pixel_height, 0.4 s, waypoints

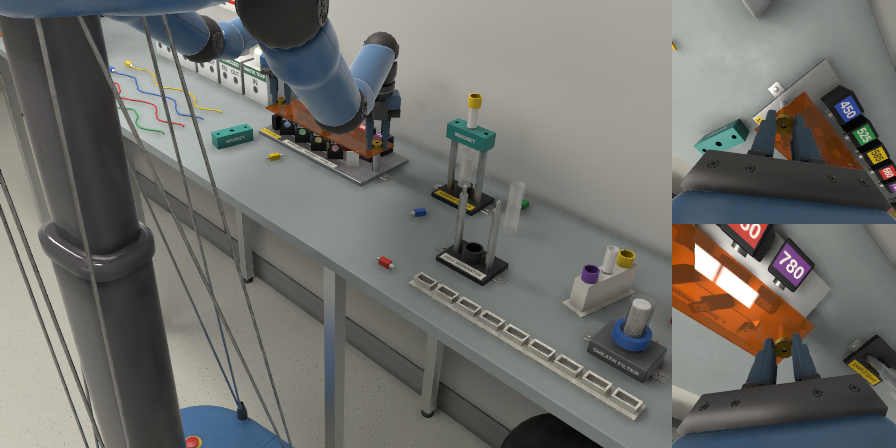R 99 739 1423, 0 100 0, 100 0 6, 24. L -140 739 1672, 0 100 0, 99 0 -11, 24. Base. Camera 824, 0 56 83, 100 0 0

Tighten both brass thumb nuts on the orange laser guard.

R376141086500501500512 L281097086500501500512 B500500500
